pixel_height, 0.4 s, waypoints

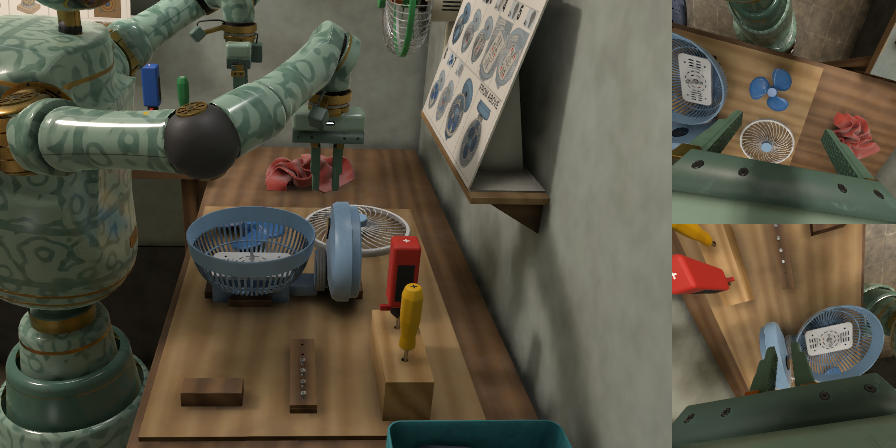R -1 422 1049, -1 100 0, -100 -1 -5, 20. L -183 391 1421, 0 100 0, -6 0 100, 110. Base. Camera 700, 2 43 90, 100 -4 0

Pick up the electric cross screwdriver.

R407213276499500499500 L240097310 B500500500
